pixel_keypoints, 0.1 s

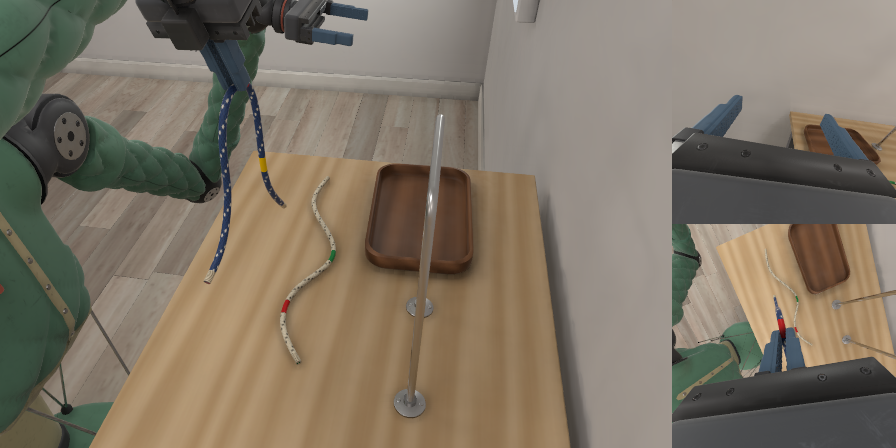R -118 -168 643, 21 54 81, 94 13 -33, 8. L 35 -372 1053, 96 22 -17, -27 64 -72, 110. Camera 1476, -2 -76 -65

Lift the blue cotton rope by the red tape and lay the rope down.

R352142498389276496404277500 L457190500508225500525185500
